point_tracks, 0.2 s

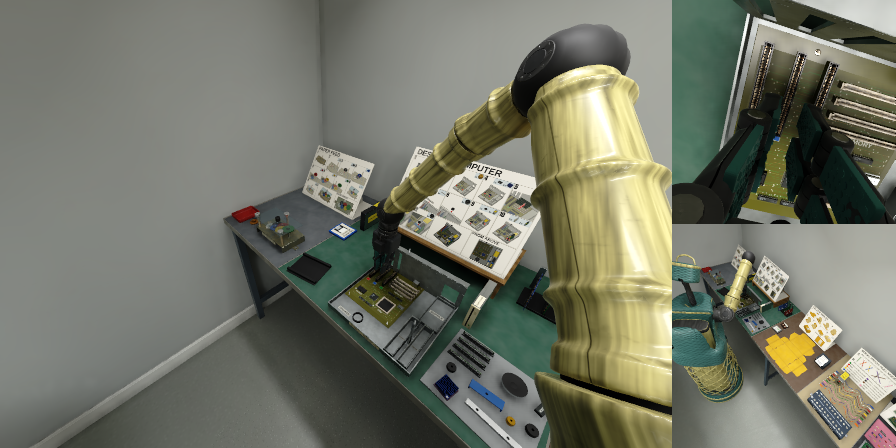R 169 148 903, 0 82 57, 70 41 -59, 16. Base. Head -10 35. Camera 728, 0 -82 -57
0: (385.4, 237.9, 0.834)
1: (377.6, 261.3, 0.914)
2: (385.6, 266.4, 0.892)
base: (0.000, 0.000, 0.000)
head: (-0.174, 0.612)

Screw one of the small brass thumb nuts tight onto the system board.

0: (385.9, 235.8, 0.828)
1: (378.0, 259.5, 0.908)
2: (386.1, 264.6, 0.886)
head: (-0.172, 0.611)
